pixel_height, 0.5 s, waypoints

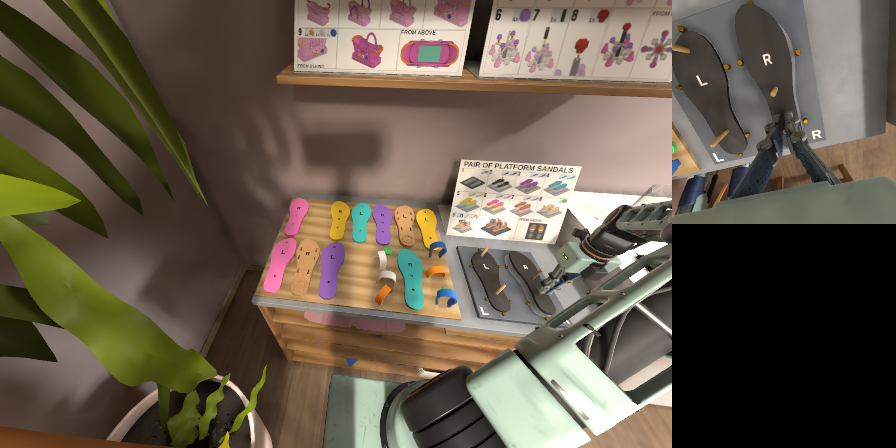R 645 638 349, 0 100 0, 99 0 -12, 5. Base. Camera 714, 0 72 70, 100 0 0

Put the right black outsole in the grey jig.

R542289059501500501495 B500500500
